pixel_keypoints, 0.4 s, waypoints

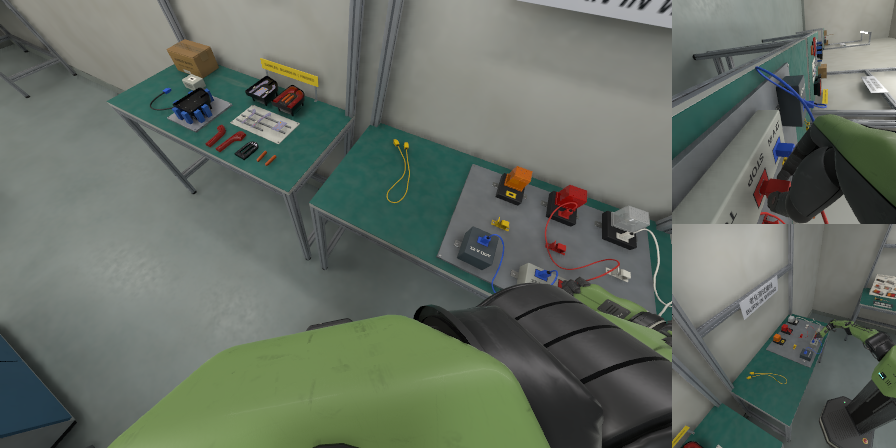R 675 176 640, 35 -26 90, -87 -44 21, 6, tips 16 31 124, 16 58 125, 7 46 63, -11 43 56. Base. Camera 710, 0 -49 -87

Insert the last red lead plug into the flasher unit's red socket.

R762628506736593506729588504t504527489i506472487m500500500r500500499 B500500500
